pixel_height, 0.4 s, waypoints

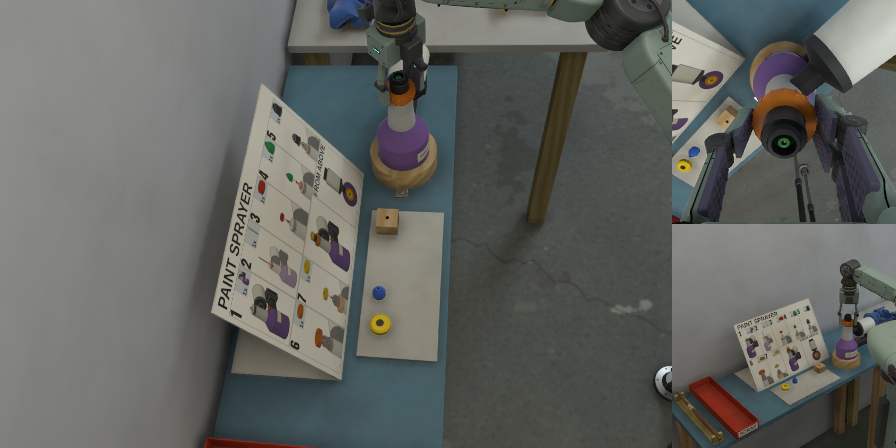R -2 915 829, -1 100 1, 78 0 62, 54. Base. Camera 1143, -11 85 52, 99 12 0

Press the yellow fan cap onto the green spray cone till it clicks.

R398086227500501500515 B500500500
